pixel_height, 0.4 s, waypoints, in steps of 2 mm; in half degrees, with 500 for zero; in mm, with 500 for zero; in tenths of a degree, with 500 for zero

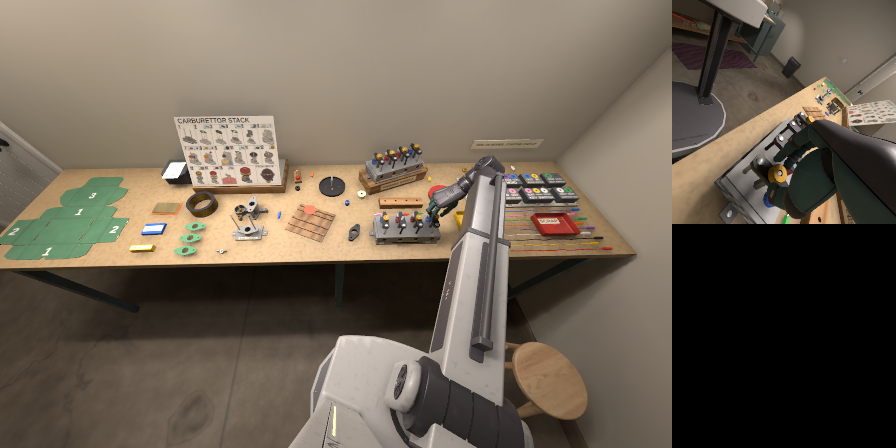R 399 699 536, -1 100 0, -98 -1 -22, 28, tips 15 26 122, 24 69 123, 7 69 123, -9 32 78, -18 32 70. Base. Camera 1679, 0 82 58, 100 0 0

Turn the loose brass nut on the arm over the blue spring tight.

R436214489499498501496t500504500i500498500m500497500r500499499l500500500 B500500500
